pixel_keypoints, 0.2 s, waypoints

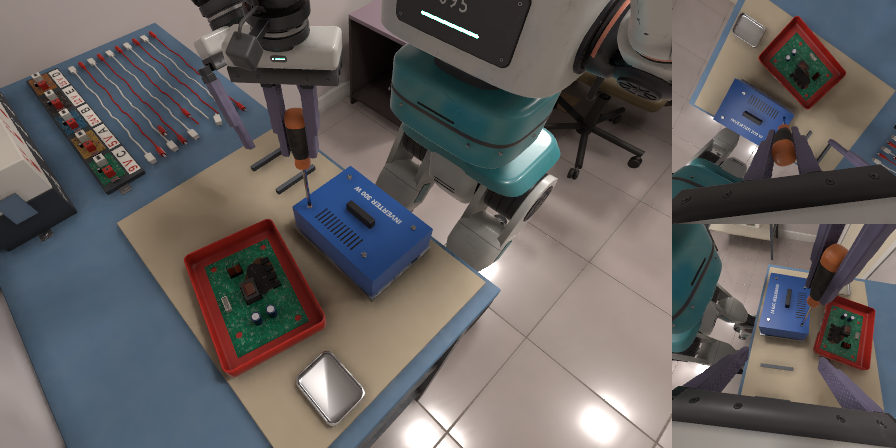R -98 -178 668, 38 79 48, -74 57 -35, 127. L -53 -113 556, 5 58 82, -99 -8 11, 29. Base. Camera 614, -5 -57 -82

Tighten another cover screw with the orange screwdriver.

R410244500475318500409378500 L451276505458381505468389502 B500500500
